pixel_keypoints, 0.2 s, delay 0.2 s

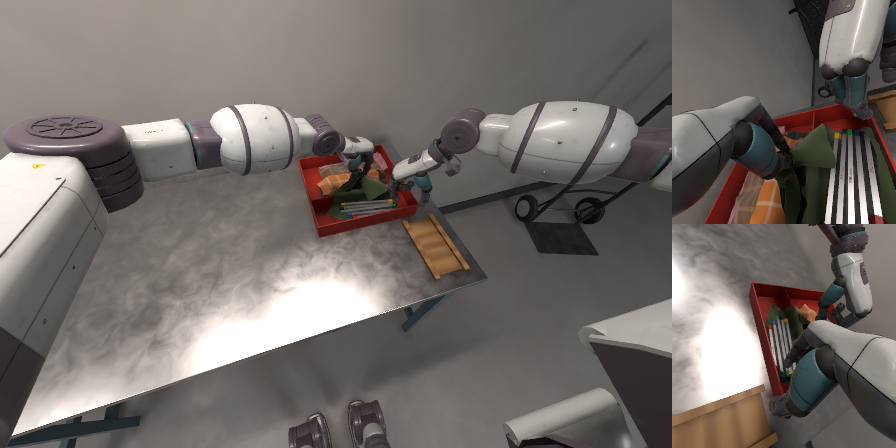R 223 -77 745, 19 66 73, -88 -22 43, 38, tips 21 15 153, 22 92 155, 8 55 93. L 90 -178 824, 16 51 84, -73 64 -25, 0, tips 20 -48 152, 25 -66 153, 8 -56 79. Base. Head -14 54. Camera 672, 0 -58 -81

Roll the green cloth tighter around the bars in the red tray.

R564413497569462509555460490t500512500i501492500m500500499 L521381508522425504527420504t505472488i505526488m500500500 B500500500 E501500
